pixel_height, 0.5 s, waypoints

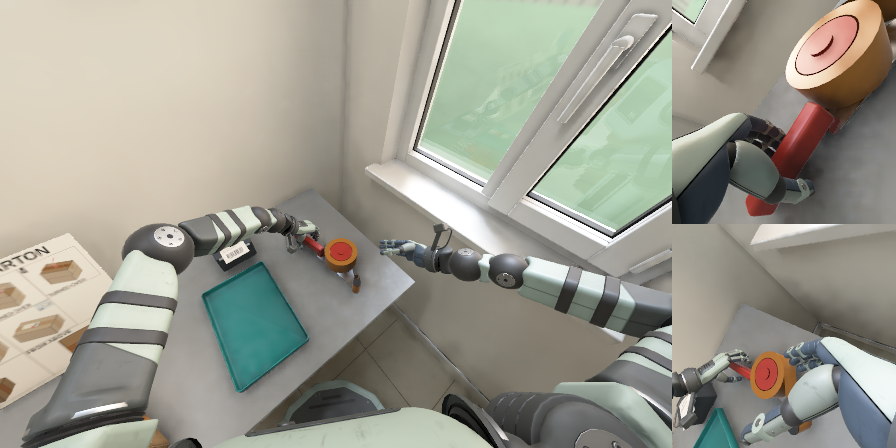R 130 509 352, -98 16 12, 19 64 74, 81, tips 12 -10 103, 18 89 104, 4 90 105, -11 90 102. L -98 647 472, -1 100 0, -76 -1 -65, 48, tips 13 -9 105, 17 -70 106, 3 -70 105, -11 -70 102. Base. Head -7 49. Camera 674, 0 76 65, 100 0 0

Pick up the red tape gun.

R383247165t500500500i500500500m500500500r500501500 L307241028500500500496t500496500i500502500m500503500r500503500 E500500
